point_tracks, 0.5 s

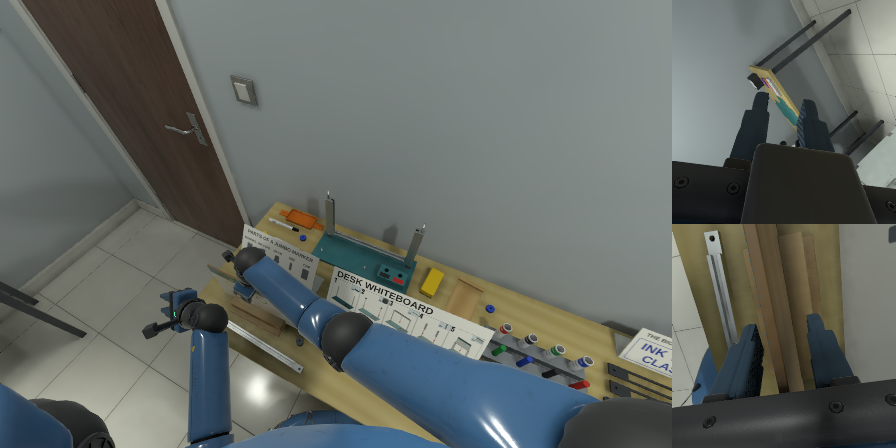R -256 208 871, -23 52 82, 44 -70 56, 40. L -455 212 773, -78 -1 62, 2 100 5, 28. Base. Head 0 52. Camera 957, 0 -62 -78
0: (250.3, 276.8, 0.772)
1: (245.0, 299.6, 0.854)
2: (256.9, 283.1, 0.888)
10: (187.3, 310.5, 0.698)
11: (167.1, 310.2, 0.774)
12: (166.3, 292.8, 0.772)
base: (0.000, 0.000, 0.000)
head: (-0.001, 0.900)

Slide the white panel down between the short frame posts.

0: (250.3, 276.7, 0.772)
1: (249.0, 294.0, 0.865)
2: (253.0, 288.5, 0.876)
head: (0.000, 0.902)
